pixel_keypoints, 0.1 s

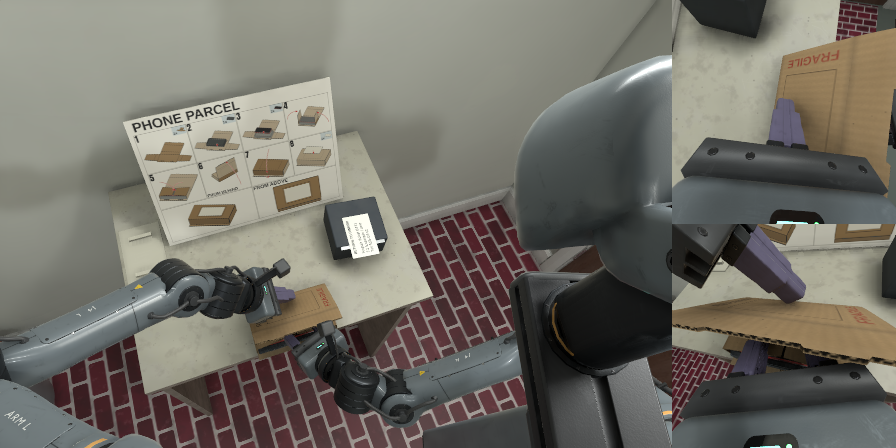R -86 204 987, -59 -40 70, 77 -53 34, 46. L -102 148 984, 45 15 88, 32 89 -32, 0. Base. Camera 1826, 8 -45 -89

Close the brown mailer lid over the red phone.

R492698503445663503472633505 L413606504450615503447601503 B500500500
